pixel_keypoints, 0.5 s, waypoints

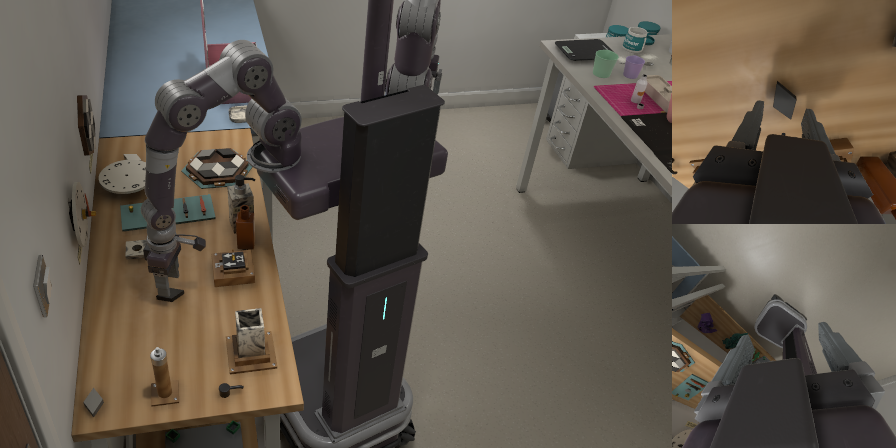R 239 -382 2111, -4 76 64, 97 18 -15, 94. L -417 145 1787, -4 76 65, 17 -63 76, 56. Base. Camera 1336, 5 -76 -64

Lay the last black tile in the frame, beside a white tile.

R584250500561301500599310500 L329545512339582511329613512 B500500500
